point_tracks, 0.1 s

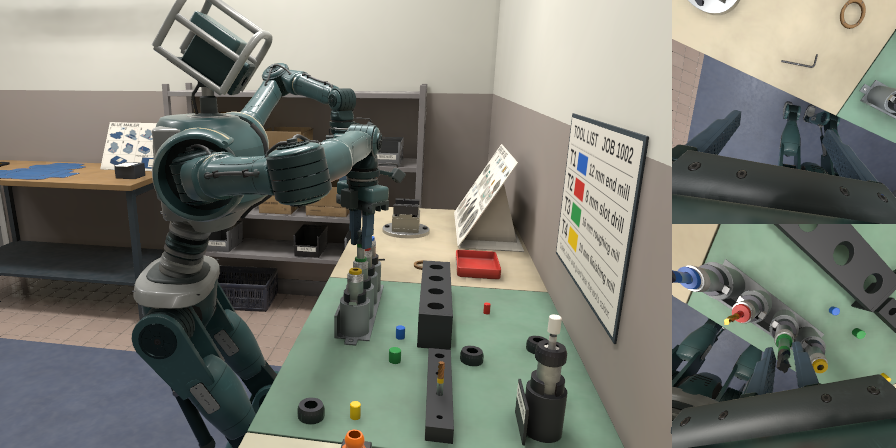R 53 35 1122, 0 96 27, 63 22 -75, 24. L 17 -136 1512, 0 96 27, 3 27 -96, 110. Base. Camera 512, 0 -96 -27
0: (361.3, 183.3, 1.089)
1: (353.4, 237.2, 1.138)
2: (367.4, 242.2, 1.105)
10: (341.1, 131.9, 1.479)
11: (341.9, 179.3, 1.449)
12: (340.2, 170.7, 1.574)
base: (0.000, 0.000, 0.000)

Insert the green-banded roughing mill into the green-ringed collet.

0: (361.3, 183.3, 1.089)
1: (353.0, 237.1, 1.139)
2: (367.8, 242.4, 1.105)
10: (341.2, 131.9, 1.479)
11: (341.9, 179.3, 1.449)
12: (340.2, 170.7, 1.574)
